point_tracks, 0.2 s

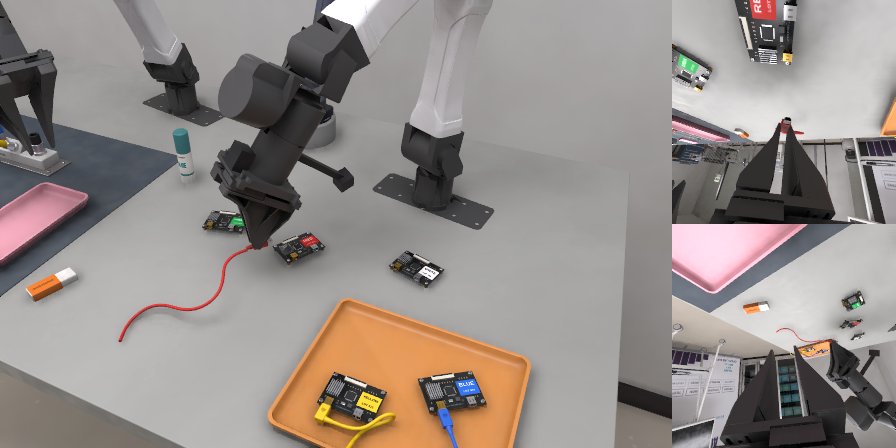R -401 -109 746, 43 90 12, 70 -41 58, 26. L -103 20 733, -51 81 30, 44 54 -71, 10. Camera 531, 0 -80 -61
0: (-6.0, 59.8, 0.733)
1: (20.9, 147.9, 0.733)
2: (55.1, 137.0, 0.760)
10: (302.3, 162.3, 0.697)
11: (261.3, 244.3, 0.722)
12: (253.7, 231.8, 0.743)

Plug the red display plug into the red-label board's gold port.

0: (-6.1, 59.7, 0.733)
1: (20.8, 147.9, 0.733)
2: (55.0, 136.9, 0.760)
10: (282.2, 129.7, 0.665)
11: (236.3, 211.6, 0.699)
12: (233.2, 203.0, 0.714)
